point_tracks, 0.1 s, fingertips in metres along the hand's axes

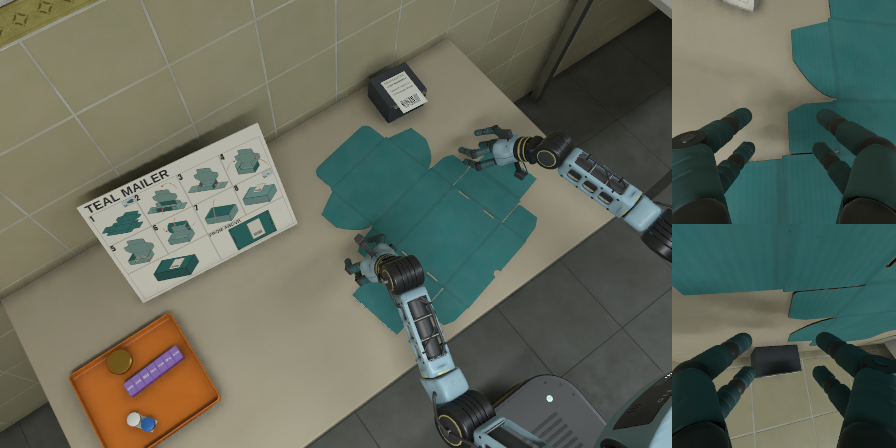R 354 -197 1467, -65 -13 75, -63 65 -43, 57, tips 19 -37 131, 19 37 131, -19 37 131, -19 -37 131. L 68 77 1353, -30 -11 95, 71 -69 14, 58, tips 19 37 131, 19 -37 131, -19 -37 131, -19 37 131. Base. Camera 1331, -1 -40 -92
0: (513.7, 147.9, 1.377)
1: (480.5, 137.5, 1.484)
2: (464.7, 155.3, 1.451)
3 thumb: (0.019, -0.037, 0.131)
4 index: (0.019, 0.037, 0.131)
5 middle: (-0.019, 0.037, 0.131)
6 ring: (-0.019, -0.037, 0.131)
10: (382.9, 264.6, 1.239)
11: (375.1, 243.9, 1.358)
12: (352.2, 266.9, 1.347)
13 thumb: (0.019, 0.037, 0.131)
14 index: (0.019, -0.037, 0.131)
15 middle: (-0.019, -0.037, 0.131)
16 ring: (-0.019, 0.037, 0.131)
base: (0.000, 0.000, 0.000)

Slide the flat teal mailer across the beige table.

0: (510.3, 152.6, 1.400)
1: (477.9, 142.0, 1.507)
2: (462.1, 159.7, 1.474)
4 index: (0.019, 0.038, 0.131)
5 middle: (-0.019, 0.038, 0.131)
6 ring: (-0.019, -0.038, 0.131)
10: (381.8, 268.5, 1.261)
11: (374.3, 247.4, 1.380)
12: (351.6, 270.1, 1.370)
